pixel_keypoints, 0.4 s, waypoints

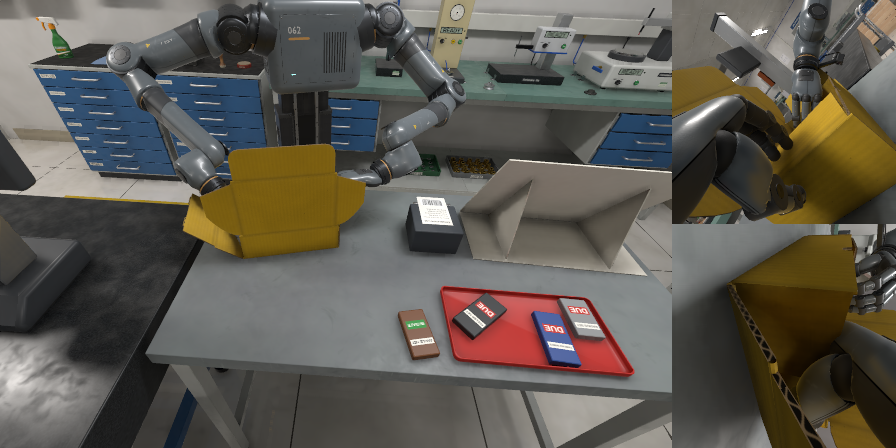R -227 39 783, 16 98 -14, 97 -13 18, 0, tips 16 39 123, 24 53 125, 6 52 123, -13 50 121. L -8 -44 805, -49 83 26, 80 30 52, 39, tips 17 -20 123, 26 -77 125, 6 -74 125, -15 -74 121. Base. Camera 584, 3 -75 -66

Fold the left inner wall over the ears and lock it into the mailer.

R404458506404527507415525508t506531484i498481491m500492496r500494497 L510426505505493502488489515t500495500i500502499m500502499r500507500 B500500500
